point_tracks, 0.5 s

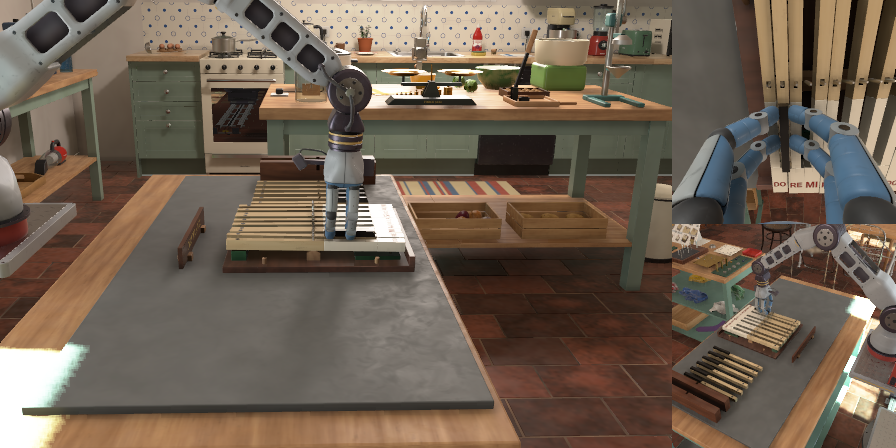R 8 10 1236, -5 95 31, -2 -31 95, 6, tips 18 -11 146, 18 11 147, -18 12 146, -18 -11 147. Base. Camera 1286, 1 -95 -31
0: (343.0, 163.8, 1.199)
1: (339.4, 231.0, 1.223)
2: (339.0, 226.3, 1.248)
3: (0.018, -0.011, 0.146)
4: (0.018, 0.011, 0.147)
5: (-0.018, 0.012, 0.146)
6: (-0.018, -0.011, 0.147)
base: (0.000, 0.000, 0.000)

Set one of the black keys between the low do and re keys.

0: (343.1, 163.9, 1.199)
1: (339.4, 231.8, 1.219)
2: (338.9, 225.7, 1.252)
3: (0.018, -0.015, 0.147)
4: (0.018, 0.016, 0.147)
5: (-0.018, 0.016, 0.146)
6: (-0.018, -0.015, 0.147)
